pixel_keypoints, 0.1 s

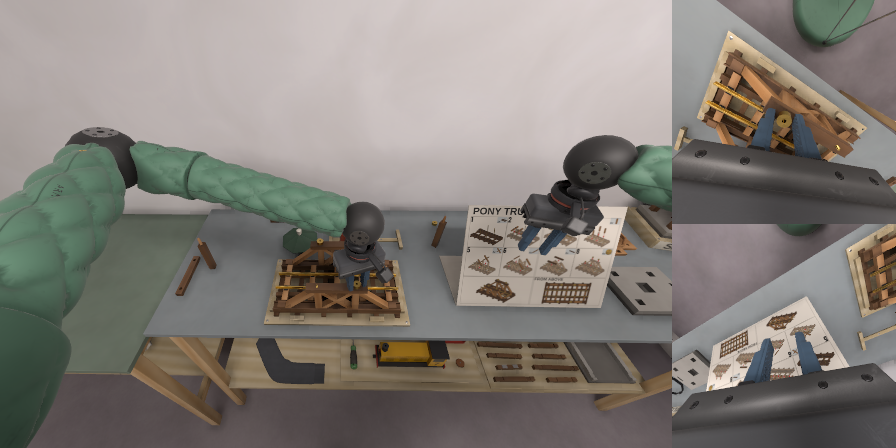R 436 50 581, 1 72 69, -96 -19 20, 32. L 53 151 671, 0 73 69, -94 23 -24, 26. Base. Head 1 43. Camera 1600, 0 -73 -69

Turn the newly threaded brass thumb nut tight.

R728469500 L523541501514596490525578511 B500500500 E499500
